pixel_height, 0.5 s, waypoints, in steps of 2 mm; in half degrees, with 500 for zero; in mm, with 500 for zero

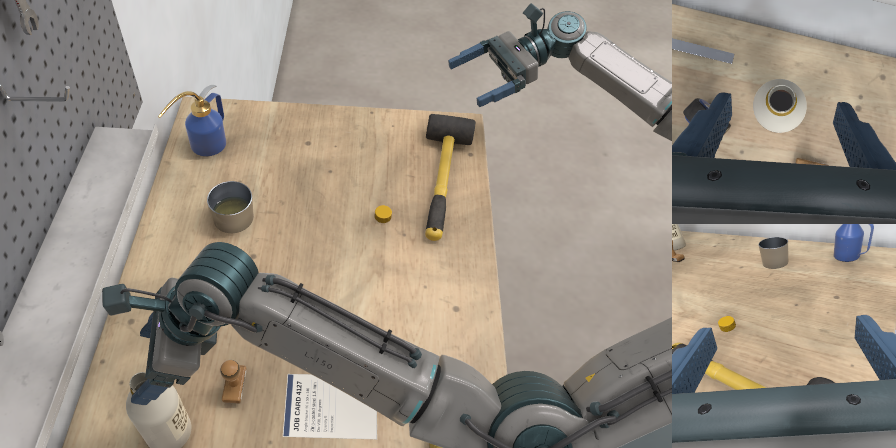R 267 799 978, -90 27 -34, -35 0 94, 110. L -235 738 348, -55 84 -4, -7 0 100, 80. Camera 1878, 1 79 61, 100 -1 0

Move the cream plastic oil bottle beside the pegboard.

R468080540 L153345592500500500500
